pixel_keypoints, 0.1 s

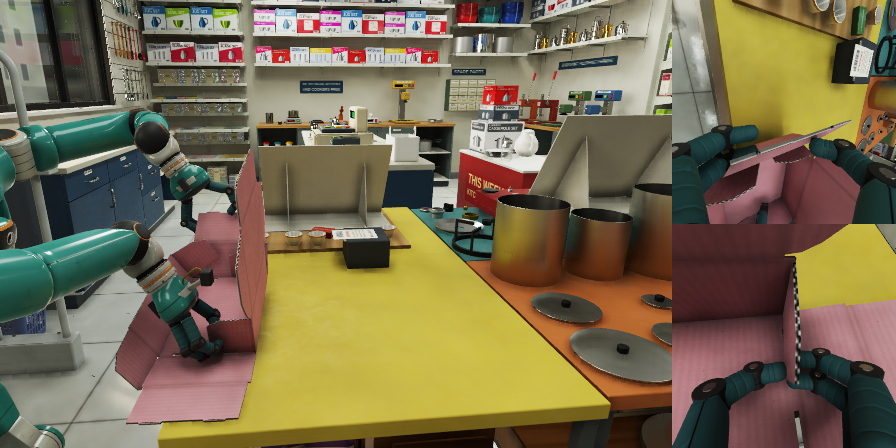R -203 214 759, 57 79 24, -4 31 -95, 0, tips 0 -6 127, 12 11 129, -12 10 129. L -262 -4 1007, 57 77 28, 82 -56 -13, 48, tips 0 33 130, 12 -32 131, -12 -32 131. Base. Camera 1254, 0 -96 -29

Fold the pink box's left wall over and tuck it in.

R335624507384693509379705502t500512492i500488495m500488493 L353435500396488502378507499t500499501i500500500m500506497
